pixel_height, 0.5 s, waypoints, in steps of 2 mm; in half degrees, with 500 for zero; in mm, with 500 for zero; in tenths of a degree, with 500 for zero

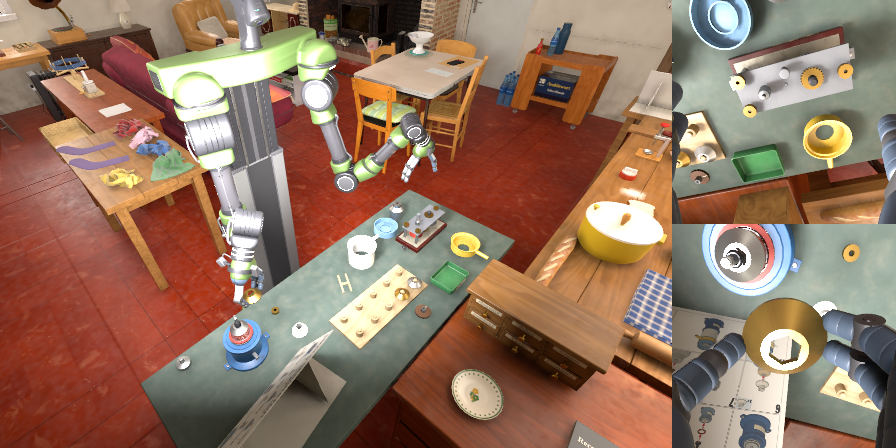R -278 838 645, 0 100 0, 31 0 95, 51, tips 0 -34 146, 12 34 147, -12 34 147. L 325 808 1228, 0 100 0, 91 0 41, 126, tips 0 75 145, 12 -74 147, -12 -74 147. Base. Camera 1875, -2 66 75, 100 3 0

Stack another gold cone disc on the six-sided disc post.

R234318478500503501485t500504500i500498500m500496500 L419172534500500500500 B500500500
